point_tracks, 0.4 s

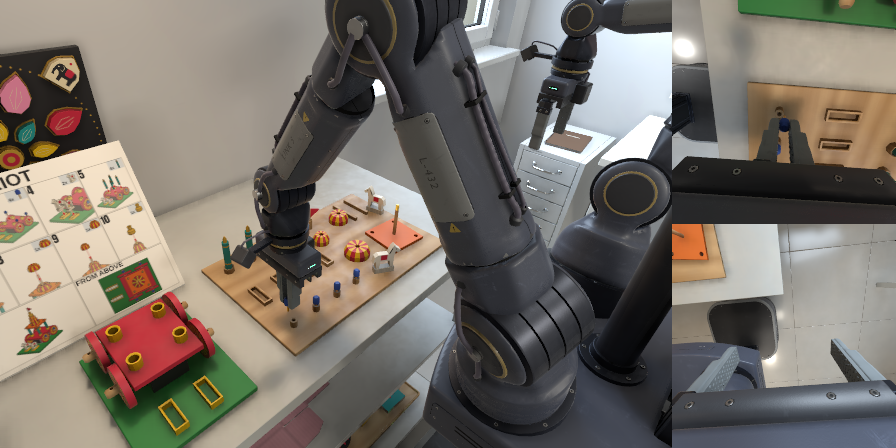R 435 -183 881, -3 82 57, 71 -38 59, 110. L -80 127 741, -3 82 57, -71 -42 57, 11. Base. Camera 600, 3 -82 -57
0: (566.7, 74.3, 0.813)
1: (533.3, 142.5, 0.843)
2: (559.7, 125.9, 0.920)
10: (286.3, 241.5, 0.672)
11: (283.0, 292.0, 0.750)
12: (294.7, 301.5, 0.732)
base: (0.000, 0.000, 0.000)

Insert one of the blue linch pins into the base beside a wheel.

0: (566.6, 74.2, 0.813)
1: (533.2, 142.5, 0.843)
2: (559.6, 125.9, 0.920)
10: (226.6, 216.5, 0.646)
11: (231.7, 273.2, 0.721)
12: (238.6, 279.1, 0.709)
